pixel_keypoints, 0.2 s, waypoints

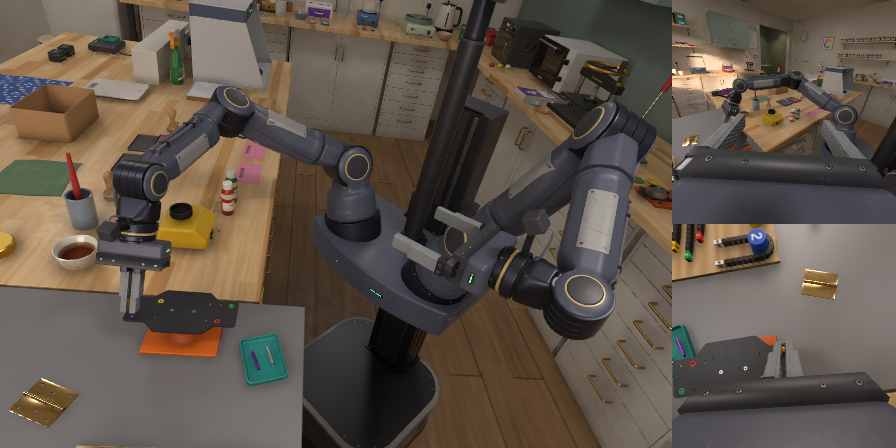R -368 145 758, -14 99 10, -99 -13 -5, 5. L 132 6 640, -74 -42 52, 66 -34 67, 110. Camera 702, 14 -80 -59

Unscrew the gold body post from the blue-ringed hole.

R275524482300616505288622493 L660561500607484500562528500
